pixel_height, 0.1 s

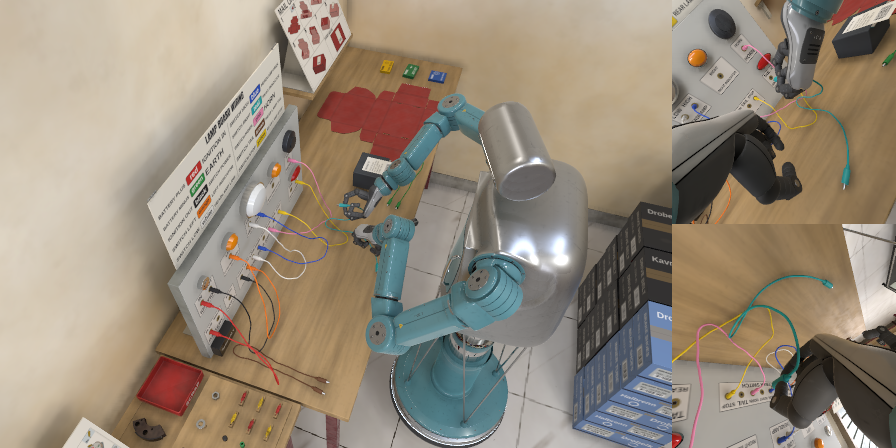R 23 1165 1049, -98 16 13, 2 71 -71, 0, tips 17 35 106, 19 56 108, 7 45 63. L 100 1200 899, 0 100 0, 78 0 -63, 12, tips 17 -28 106, 17 -67 107, 6 -43 74. Base. Camera 1329, 0 77 64, 100 0 0

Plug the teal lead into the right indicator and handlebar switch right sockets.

R340202159500504497499t502517489i504482487m500500500 L369258082500469500499t500501500i500500500m500500500 B500500500
